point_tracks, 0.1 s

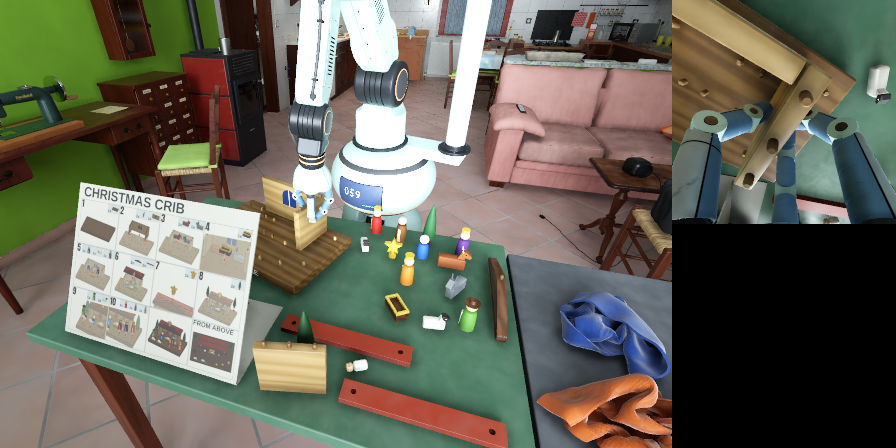R -57 -22 874, -2 77 64, 82 38 -42, 10, tips 0 -20 147, 6 7 144, -7 7 144. Base. Camera 559, 0 -84 -54
0: (311.5, 173.5, 0.797)
1: (307.8, 212.1, 0.880)
2: (317.2, 216.4, 0.867)
3: (0.000, -0.020, 0.147)
4: (0.006, 0.007, 0.144)
5: (-0.007, 0.007, 0.144)
base: (0.000, 0.000, 0.000)

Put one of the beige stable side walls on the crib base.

0: (311.4, 173.4, 0.797)
1: (307.4, 211.8, 0.880)
2: (317.6, 216.4, 0.867)
3: (0.000, -0.022, 0.147)
4: (0.008, 0.008, 0.144)
5: (-0.009, 0.008, 0.144)
